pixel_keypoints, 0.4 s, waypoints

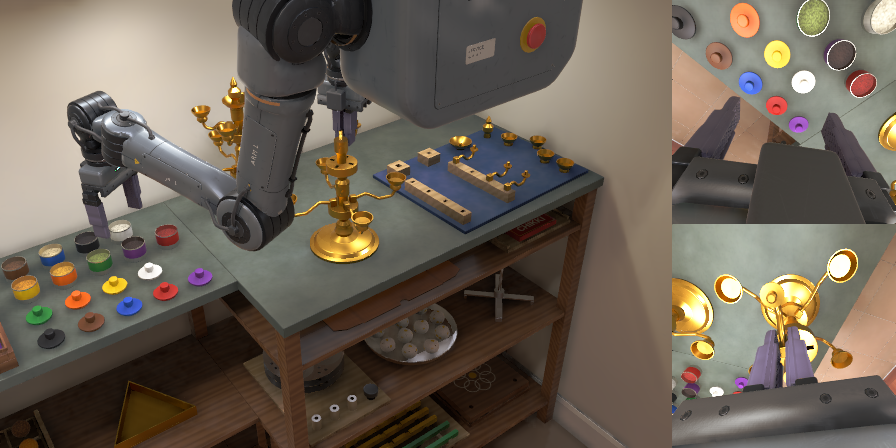R 19 -175 1444, 2 83 56, 89 24 -39, 11. L -410 -15 1356, 4 83 56, 36 -53 77, 94. Base. Camera 898, -3 -83 -56

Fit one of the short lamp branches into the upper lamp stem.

R509291498505372497515375500 L271404500301465500265511500 B500500500
